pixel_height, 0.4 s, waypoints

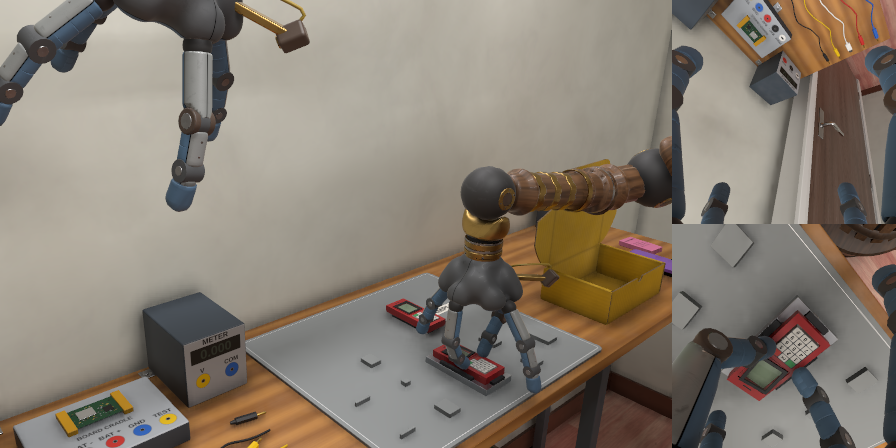R 237 557 917, 1 100 1, -77 1 -64, 31, tips 0 -25 179, 116 0 177, 0 26 179, -117 0 177. L -200 104 574, -48 87 14, 64 45 -62, 195, tips 0 110 179, 110 0 179, 0 -110 179, -110 0 179. Camera 606, 0 34 94, 100 -1 0

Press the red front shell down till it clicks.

R473352048500501501499t500497500i521500488m500501499r479500487 L117118502500500499500
